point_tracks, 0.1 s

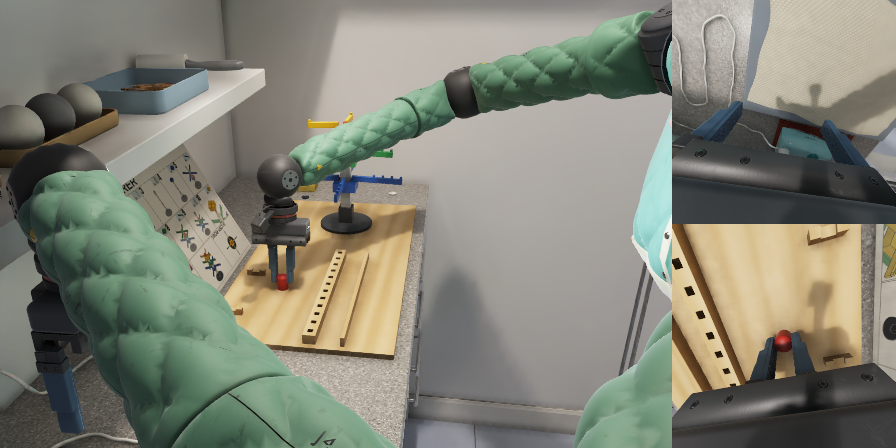R -110 107 1272, 0 96 27, -99 -4 17, 21. L -243 162 640, 2 92 40, -14 40 -91, 110. Base. Camera 642, -2 -92 -40
0: (279.8, 218.7, 1.239)
1: (291.2, 275.5, 1.268)
2: (271.7, 274.3, 1.275)
10: (79.1, 277.2, 0.592)
11: (67.4, 422.7, 0.581)
12: (128.2, 343.5, 0.699)
base: (0.000, 0.000, 0.000)

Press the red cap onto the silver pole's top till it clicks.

0: (279.5, 211.6, 1.233)
1: (285.9, 268.5, 1.264)
2: (276.4, 267.9, 1.268)
10: (79.0, 277.3, 0.592)
11: (67.3, 422.8, 0.581)
12: (128.2, 343.6, 0.699)
